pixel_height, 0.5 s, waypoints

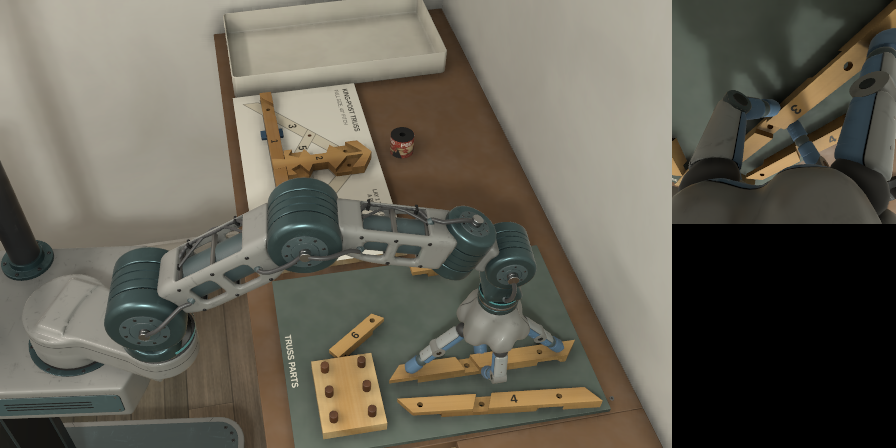R 223 1085 706, 0 100 0, 16 0 -99, 21, tips 0 -21 155, 120 0 141, 0 19 155, -121 0 141. Base. Camera 1115, -1 73 68, 100 2 0

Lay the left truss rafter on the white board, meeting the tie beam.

R485351052500500499485t500517492i490500507m500475484r510500507 B500500500
